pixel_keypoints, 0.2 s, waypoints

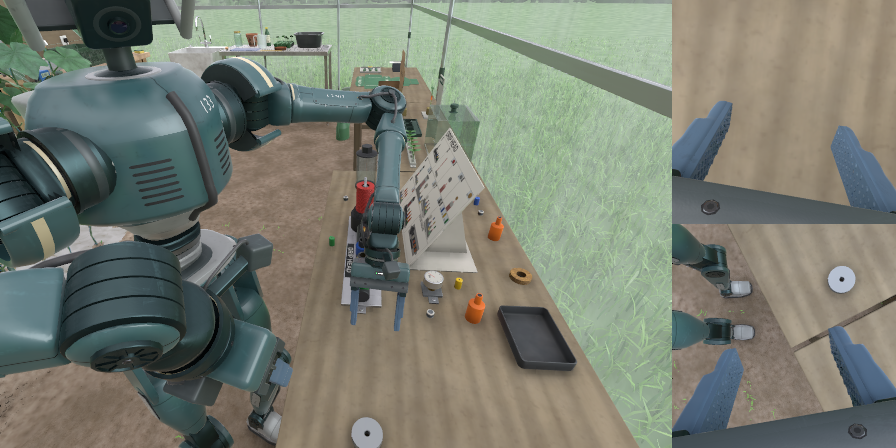R -93 157 385, 16 52 84, 94 18 -30, 66. L 79 195 695, -7 98 16, -98 -10 15, 76. Base. Camera 648, -1 -83 -56

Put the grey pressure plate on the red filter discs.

R363669499384691499450725499 L543598440513682442563692441 B500500500
